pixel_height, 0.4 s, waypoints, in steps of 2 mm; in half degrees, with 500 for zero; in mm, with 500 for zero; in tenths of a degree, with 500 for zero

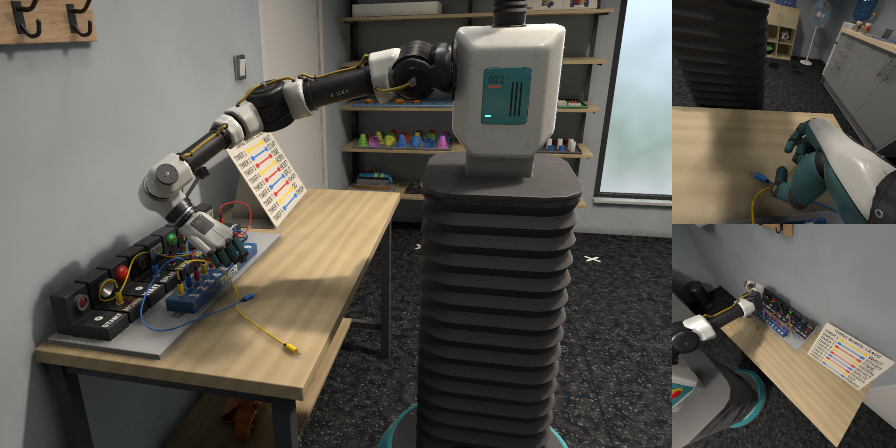R -239 474 1092, 27 90 34, 79 0 -61, 11, tips 17 29 106, 17 66 107, 7 43 74, -9 41 66, -21 39 60. Base. Camera 1307, -1 34 94, 100 3 0

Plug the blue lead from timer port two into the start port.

R236284388500500499501t500500500i500500500m500500499r500500500l500500500 B500500500
